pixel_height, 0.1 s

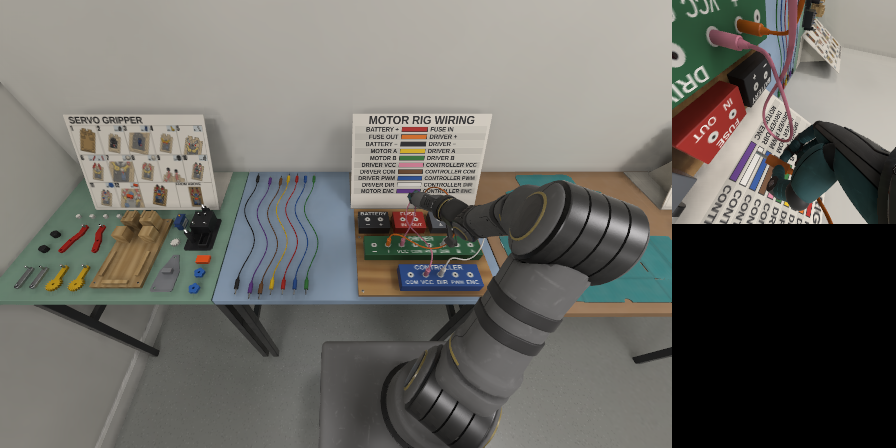R 248 567 545, 29 54 79, -92 -5 38, 1, tips 16 28 90, 16 46 92, 5 37 53. Base. Head 0 52. Camera 703, 0 79 62, 100 0 0

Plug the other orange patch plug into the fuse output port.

R420200118500500499499t502519488i504483488m500500500 B500500500
